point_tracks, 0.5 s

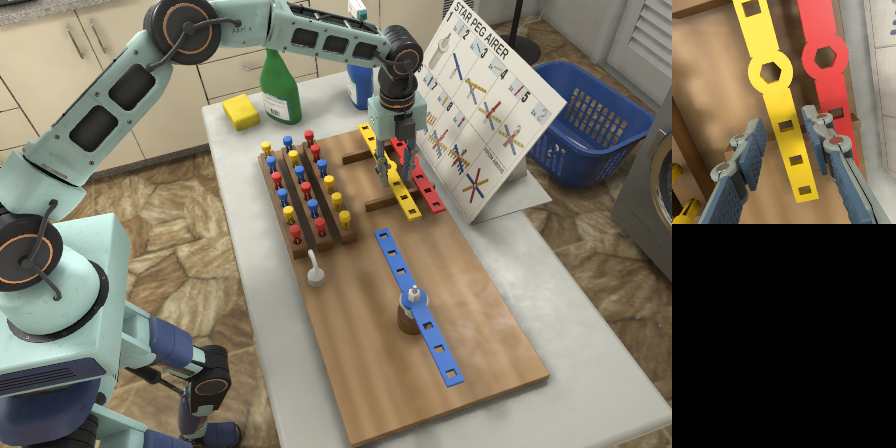R 123 -106 1085, 7 64 76, 95 -27 14, 40. Base. Camera 843, -8 -65 -76
0: (395.6, 126.4, 0.994)
1: (381.0, 175.6, 1.081)
2: (408.0, 168.2, 1.089)
base: (0.000, 0.000, 0.000)

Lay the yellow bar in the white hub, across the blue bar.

0: (395.5, 133.4, 1.006)
1: (381.2, 181.4, 1.094)
2: (407.8, 174.0, 1.102)
